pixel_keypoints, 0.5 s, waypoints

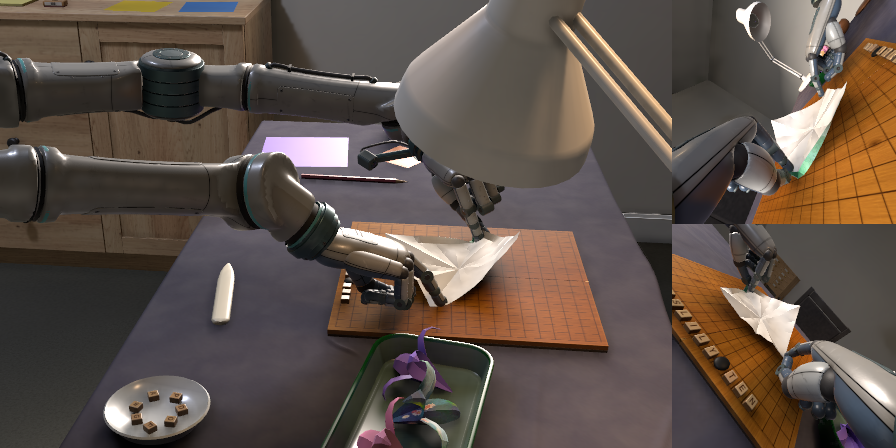R 62 110 989, 22 91 35, 97 -25 4, 0, tips 33 78 94, 28 110 115, 5 29 74, -8 26 69, -19 29 64. L 189 11 1143, 41 91 4, -24 6 97, 0, tips 8 -42 123, 18 -46 118, 6 -34 71, -8 -28 65, -17 -31 57. Camera 1255, 0 -91 -42

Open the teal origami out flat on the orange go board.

R513507491526653491544647491t499500500i498494503m500500500r500500499l501500501 L606395483640521485647520481t509477490i503512494m500501498r500500499l500500501
